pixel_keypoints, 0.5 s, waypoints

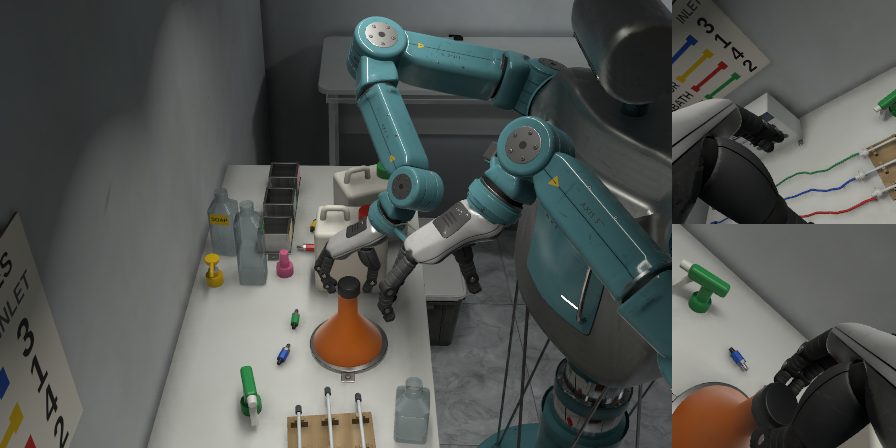R 23 106 1273, 2 80 60, -100 -4 8, 45, tips 15 17 124, 21 77 125, 3 76 125. L 117 88 911, 1 80 60, 95 -19 24, 96, tips 15 12 123, 21 -106 124, 4 -106 125. Base. Camera 1790, -1 -80 -60

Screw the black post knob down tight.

R512509500524574520502607480t500499500i500500500m501500500 L600488500 B500500500
